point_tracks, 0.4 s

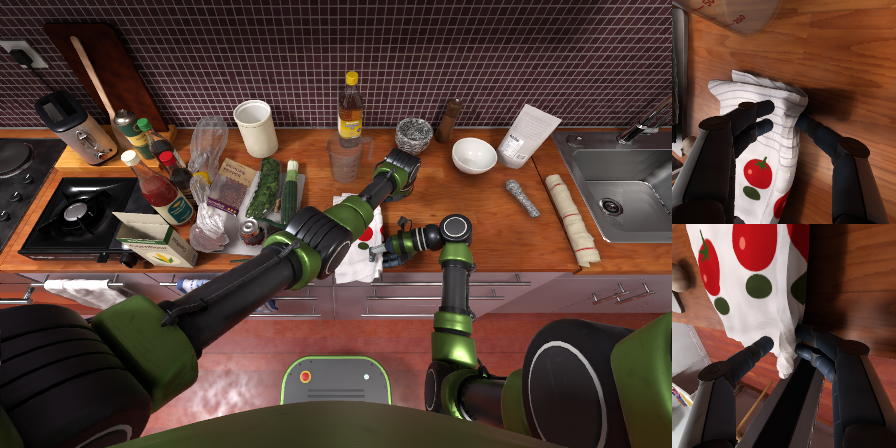R 125 104 848, -46 44 77, 89 23 39, 22, tips 0 -20 145, 12 19 146, -12 19 146. L 126 -80 954, -46 25 85, 89 13 44, 22, tips 0 20 145, 12 -19 147, -12 -19 146. Base. Head 0 60. Camera 1700, 0 -50 -87
0: (404.4, 242.8, 0.755)
1: (372.0, 257.5, 0.840)
2: (383.9, 260.1, 0.857)
3: (0.000, -0.020, 0.145)
4: (0.012, 0.019, 0.146)
5: (-0.012, 0.019, 0.146)
10: (396.9, 185.3, 0.851)
11: (378.8, 199.6, 0.963)
12: (368.1, 197.4, 0.945)
13: (0.000, 0.020, 0.145)
14: (0.012, -0.019, 0.147)
15: (-0.012, -0.019, 0.146)
base: (0.000, 0.000, 0.000)
head: (-0.001, 1.050)

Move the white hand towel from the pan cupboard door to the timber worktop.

0: (414.1, 241.3, 0.747)
1: (379.9, 256.1, 0.831)
2: (392.7, 258.9, 0.849)
3: (0.000, -0.022, 0.145)
4: (0.012, 0.020, 0.146)
5: (-0.012, 0.021, 0.147)
10: (405.5, 185.1, 0.842)
11: (386.3, 198.1, 0.955)
12: (375.3, 196.0, 0.936)
13: (0.000, 0.021, 0.145)
14: (0.012, -0.020, 0.146)
15: (-0.012, -0.020, 0.146)
head: (0.001, 1.049)
